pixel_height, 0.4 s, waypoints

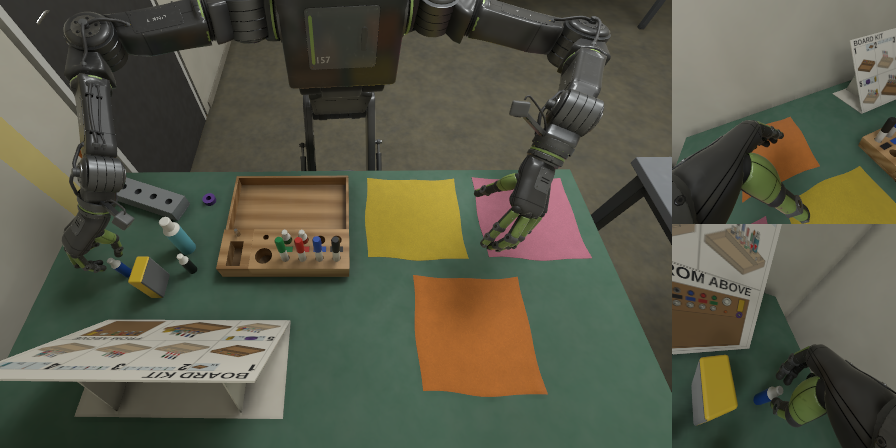R -529 669 317, -5 100 -2, -73 -5 -68, 25, tips 15 27 124, 24 67 125, 7 67 125, -10 40 66, -21 39 59. L 277 556 346, -46 89 3, 8 0 100, 96, tips 15 12 123, 21 -106 124, 4 -106 125, -13 -107 122, -28 -104 102. Base. Camera 760, -2 86 51, 100 2 0

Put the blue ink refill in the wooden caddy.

R111260078500500500501t500500500i500500500m500500500r500500500l500500500 L483216204 B500500500
